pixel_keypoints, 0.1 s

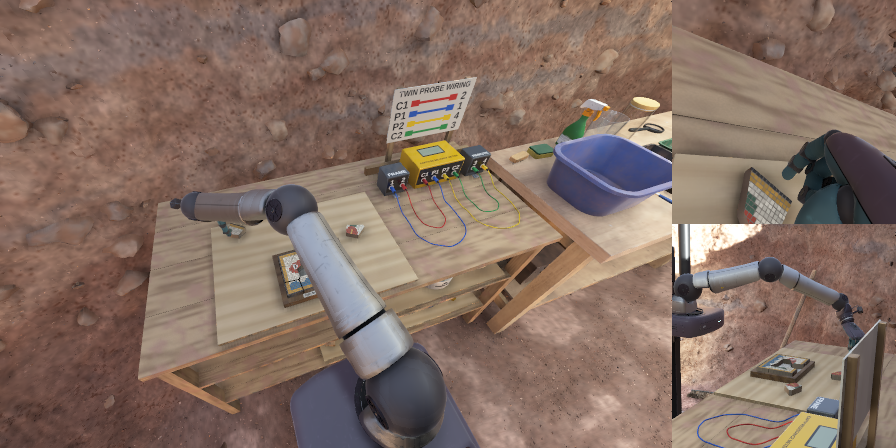R -359 5 958, 0 66 75, 22 -73 65, 38, tips 15 11 124, 15 83 126, 7 44 74, -10 41 66, -22 40 59. Base. Camera 784, 0 -66 -75

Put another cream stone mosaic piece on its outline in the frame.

R387465507392513504402491510t500500500i500500500m500500500r500500500l500500500
